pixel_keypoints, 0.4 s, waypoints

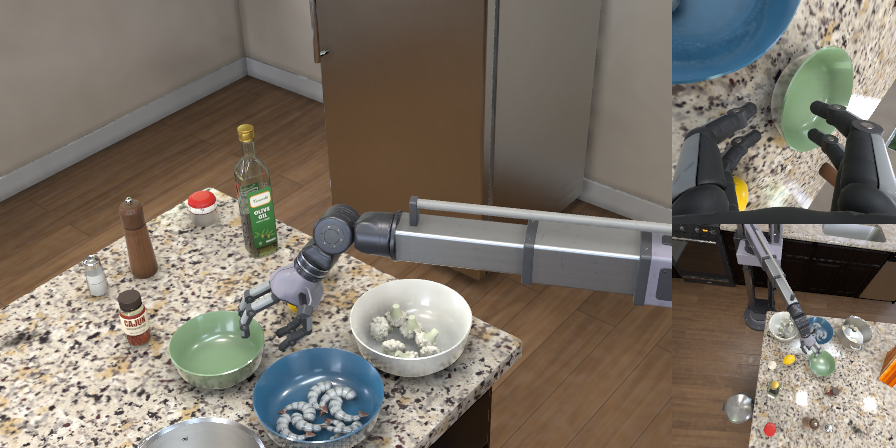R -126 190 1676, -52 74 43, -84 -35 -42, 59, tips 19 -38 147, 18 37 146, -18 37 146, -18 -37 146. Camera 1177, -6 -81 -58

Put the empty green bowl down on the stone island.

R491562495456640487423603480t500499500i500501500m500501500r500499500
